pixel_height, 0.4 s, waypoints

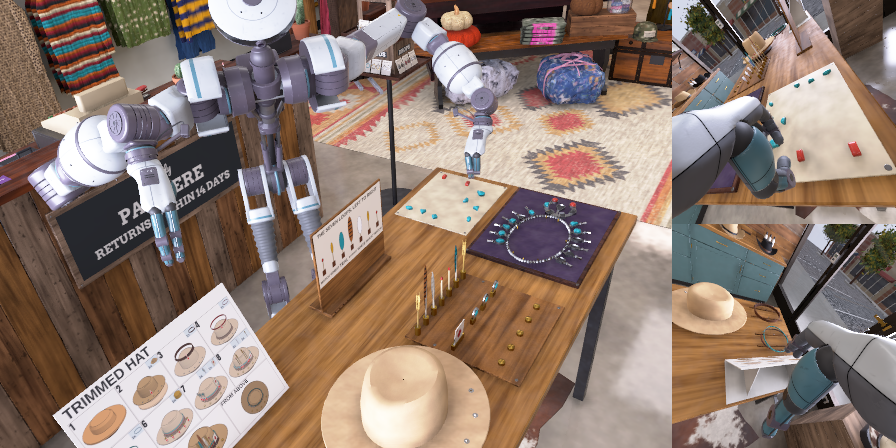R -418 678 1001, 0 100 0, 27 0 -96, 119, tips 21 -14 152, 30 130 154, 6 130 155. L 378 1025 1744, 1 100 -6, 30 5 95, 12, tips 24 -35 133, 26 -81 135, 8 -54 92. Base. Camera 1067, -6 56 83, 100 10 0

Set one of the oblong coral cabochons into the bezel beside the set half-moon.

R173236388500500500500t500500500 L448173023500524503501t500500500i501500499m500500500 B500500500
